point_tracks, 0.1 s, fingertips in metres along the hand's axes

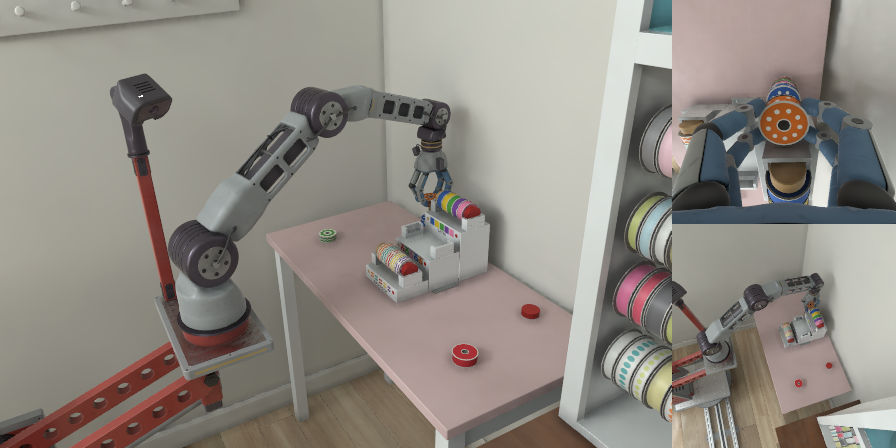R 278 -78 1696, 5 90 43, 89 -24 38, 38, tips 19 -27 146, 18 27 146, -18 28 146, -18 -28 146. Base. Camera 856, -6 -90 -44
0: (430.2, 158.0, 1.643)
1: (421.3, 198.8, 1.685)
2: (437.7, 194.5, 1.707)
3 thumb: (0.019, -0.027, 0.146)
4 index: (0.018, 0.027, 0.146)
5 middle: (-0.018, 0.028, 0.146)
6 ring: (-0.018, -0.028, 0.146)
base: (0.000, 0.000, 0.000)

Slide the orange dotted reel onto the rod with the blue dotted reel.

0: (430.3, 158.0, 1.643)
1: (423.5, 198.3, 1.687)
2: (435.7, 195.0, 1.703)
3 thumb: (0.018, -0.016, 0.143)
4 index: (0.019, 0.012, 0.142)
5 middle: (-0.017, 0.011, 0.140)
6 ring: (-0.017, -0.011, 0.142)
